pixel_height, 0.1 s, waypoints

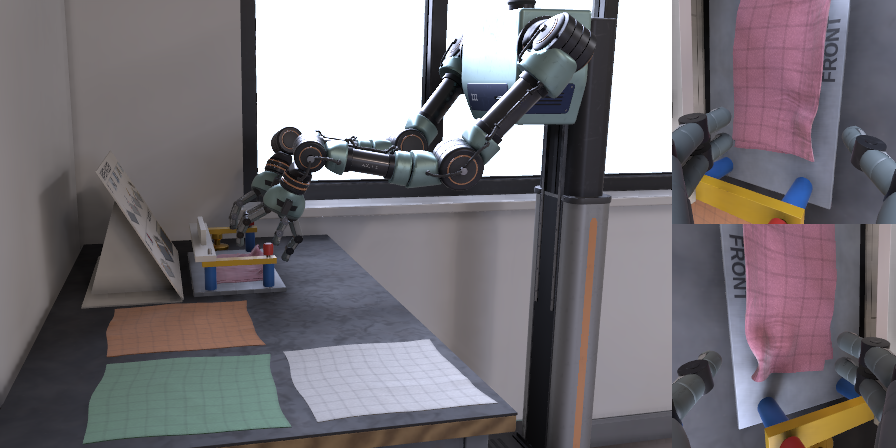R -194 347 1663, -32 89 -33, -89 -40 -22, 93, tips 0 -60 145, 12 50 146, -12 50 147. L -157 347 1500, -44 89 14, 89 41 21, 90, tips 0 57 145, 12 -50 147, -12 -50 147. Base. Camera 426, 0 19 98, 100 -1 0

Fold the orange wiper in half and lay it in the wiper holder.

R260214116506500485493t500508501i500501500m500501500 L270229116502500485496t500496501i500499500m500499500 B500500500
